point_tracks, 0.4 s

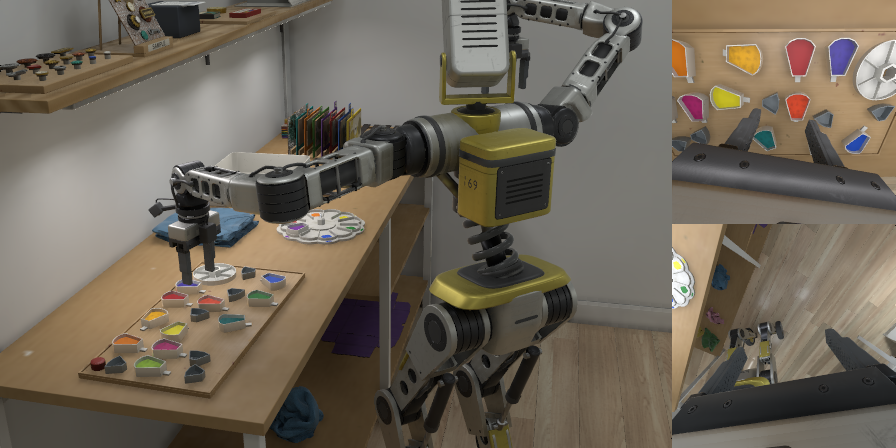R 434 -355 2098, 2 93 36, 88 -19 43, 110. L -288 101 1705, 2 93 37, 50 -33 80, 63. Base. Camera 1588, -2 -93 -36
0: (505.5, 38.5, 2.055)
1: (482.7, 88.5, 2.070)
2: (522.7, 82.8, 2.126)
10: (192.9, 217.7, 1.661)
11: (210.0, 263.7, 1.738)
12: (184.8, 278.5, 1.672)
base: (0.000, 0.000, 0.000)

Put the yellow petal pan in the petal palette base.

0: (505.5, 38.4, 2.055)
1: (482.7, 88.4, 2.070)
2: (522.7, 82.7, 2.126)
10: (168.8, 250.3, 1.593)
11: (187.0, 296.6, 1.671)
12: (161.6, 313.8, 1.602)
